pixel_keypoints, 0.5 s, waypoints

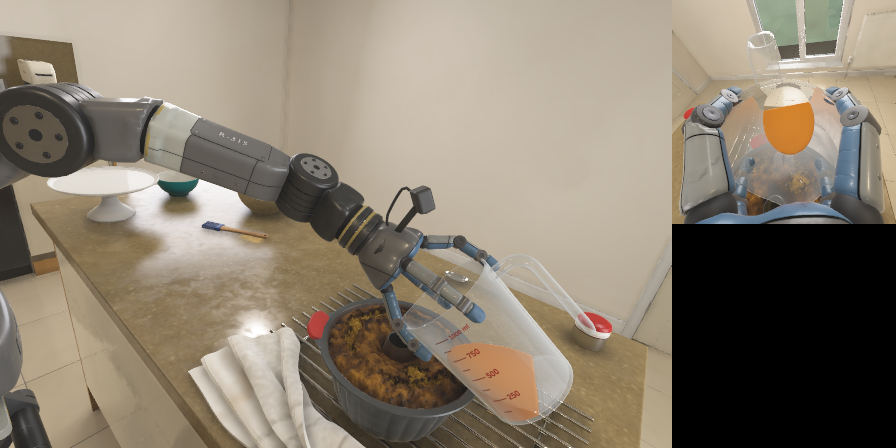R 140 95 411, 78 61 -15, -62 78 -5, 113, tips 0 -62 123, 61 0 124, 0 65 124, -61 0 124. Camera 1384, 10 -91 -39

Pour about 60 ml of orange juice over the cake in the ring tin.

R548560507662587500606713499t498532501i464490500m488473503r550491493
